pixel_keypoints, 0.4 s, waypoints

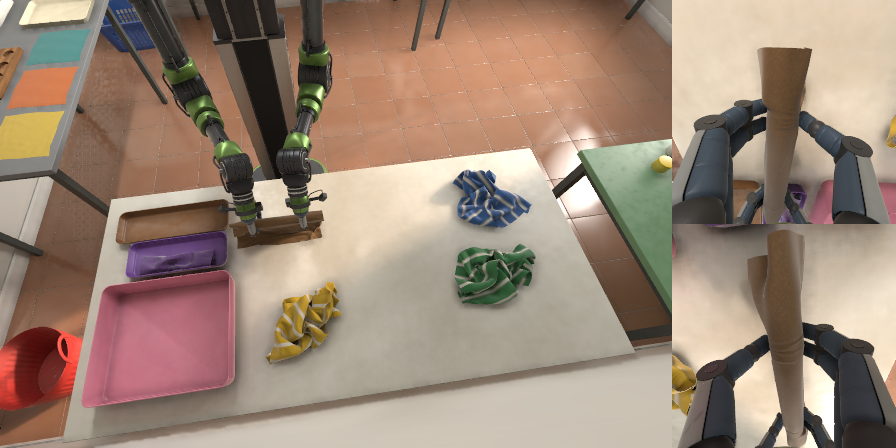R -267 4 1066, 1 44 90, -14 -89 44, 25, tips 0 -20 144, 12 22 146, -12 22 146. L -109 -17 1074, 2 45 90, 14 89 -44, 27, tips 0 21 144, 12 -22 146, -12 -23 146. Base. Camera 1057, -1 -44 -90

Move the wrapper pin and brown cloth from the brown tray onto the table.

R415457588423488583423477576t500514495i500488496m500488496 L463448587468480583466469575t500485495i500512496m500513496 B500500500
